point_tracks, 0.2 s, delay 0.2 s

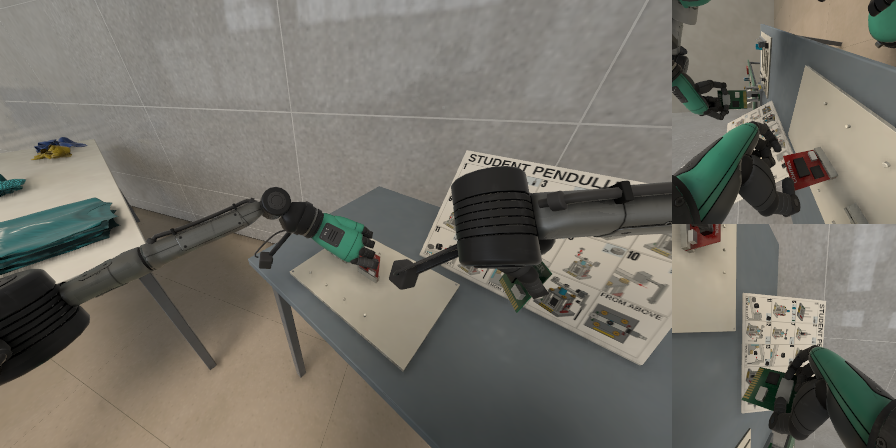R 270 68 318, 72 63 28, 19 -57 80, 16, tips 17 25 107, 17 67 108, 6 44 65, -10 42 58, -22 41 53. L 57 67 504, 51 25 82, -73 -38 57, 25, tips 16 -19 106, 16 -75 108, 6 -44 74, -10 -40 66, -22 -39 60. Base. Head 6 21. Camera 1208, -3 -82 -57
0: (479.0, 216.8, 0.284)
1: (531.5, 280.6, 0.303)
2: (519.0, 261.6, 0.332)
3: (0.017, 0.025, 0.107)
4: (0.017, 0.067, 0.108)
5: (0.006, 0.044, 0.065)
6: (-0.010, 0.042, 0.058)
7: (-0.022, 0.041, 0.053)
10: (332.8, 243.3, 0.405)
11: (352.5, 248.5, 0.517)
12: (368.5, 257.6, 0.491)
13: (0.016, -0.019, 0.106)
14: (0.016, -0.075, 0.108)
15: (0.006, -0.044, 0.074)
16: (-0.010, -0.040, 0.066)
17: (-0.022, -0.039, 0.060)
base: (0.000, 0.000, 0.000)
head: (0.107, 0.362)

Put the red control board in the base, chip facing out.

0: (478.9, 216.9, 0.284)
1: (530.8, 279.8, 0.305)
2: (519.2, 262.2, 0.331)
3: (0.017, 0.026, 0.106)
4: (0.017, 0.064, 0.107)
5: (0.006, 0.044, 0.067)
6: (-0.010, 0.042, 0.059)
7: (-0.021, 0.040, 0.054)
10: (334.7, 246.1, 0.413)
11: (353.7, 250.6, 0.525)
12: (369.5, 259.7, 0.499)
16: (-0.010, -0.040, 0.067)
17: (-0.021, -0.039, 0.060)
